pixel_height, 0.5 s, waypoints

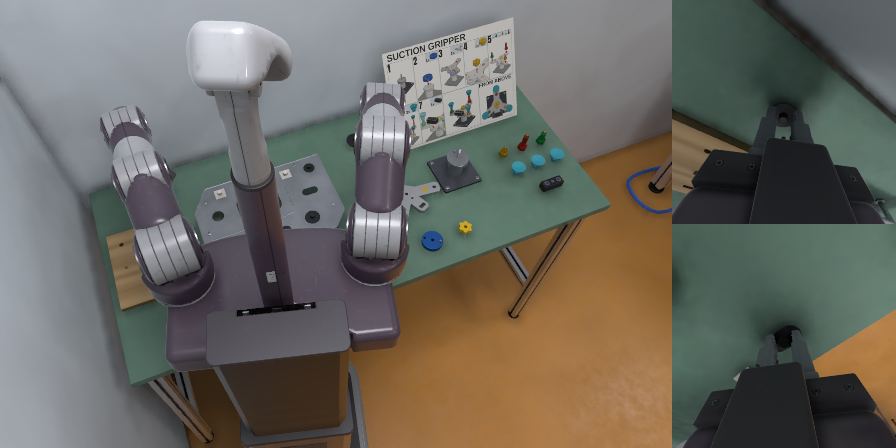R 86 1341 722, 0 100 0, 98 0 -18, 23. L -507 1341 957, 0 100 -1, 69 0 72, 24. Base. Camera 1365, 0 85 53, 100 0 0

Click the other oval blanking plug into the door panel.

R368262025 L157190024 B500500500
